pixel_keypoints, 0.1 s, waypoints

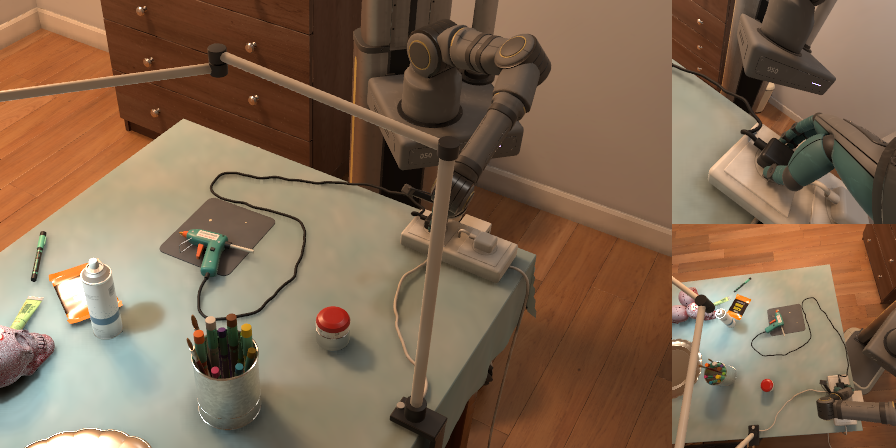R 207 -4 1764, -25 64 73, 50 -55 66, 29, tips 15 18 104, 18 60 105, 4 60 104. Camera 1188, 2 -76 -65

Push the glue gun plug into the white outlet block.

R620439500595505502602489498t500499500i500501500m500501500
